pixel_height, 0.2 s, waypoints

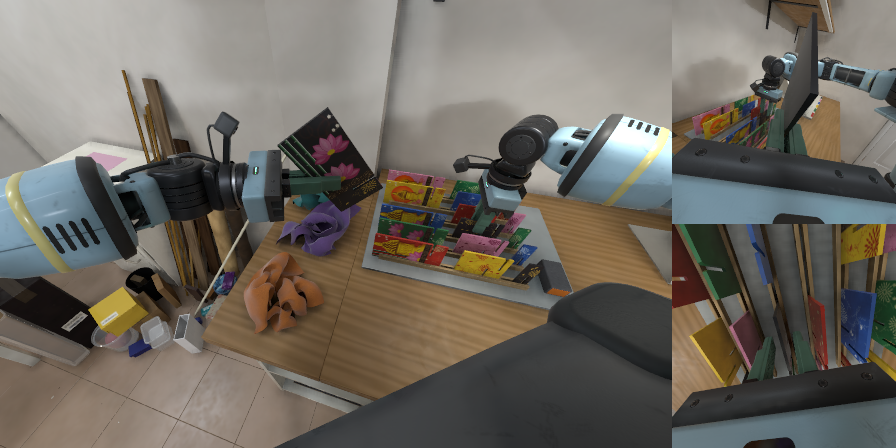R 333 426 401, 0 100 0, 26 0 97, 26. L -6 230 304, 99 4 14, 14 0 -99, 3. Base. Camera 508, 0 73 68, 100 0 0

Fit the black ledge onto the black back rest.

R475225070500500500500 L331179278499500500497 B500500500
